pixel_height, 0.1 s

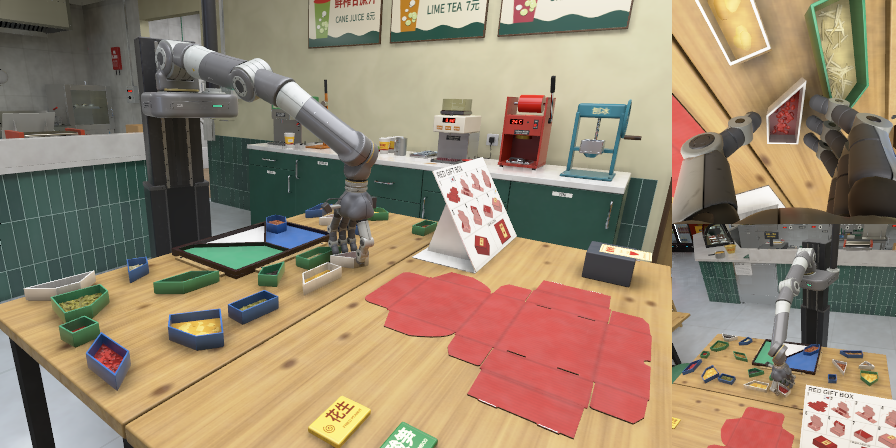R 55 405 1119, -2 100 3, -48 -3 87, 62, tips 0 -44 176, 30 42 178, 0 41 178, -30 42 178. Base. Camera 448, 1 28 96, 100 -2 0

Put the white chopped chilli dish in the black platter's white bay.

R351251040500500500501t500500500i500500500 B500500500
